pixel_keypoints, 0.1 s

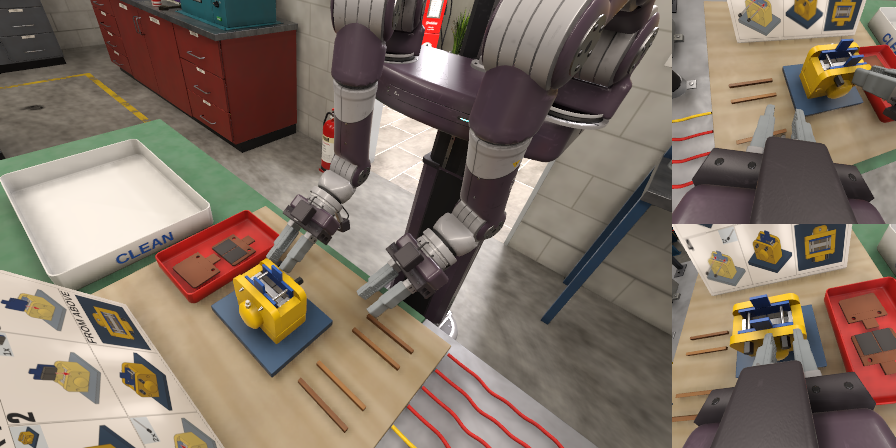R -104 69 640, -59 80 -9, -73 -48 49, 27. L 60 129 574, -76 64 13, -41 -62 67, 28. Base. Camera 602, 7 -75 -66

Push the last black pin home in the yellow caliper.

R482477500453563497435542502 L590546500 B500500500
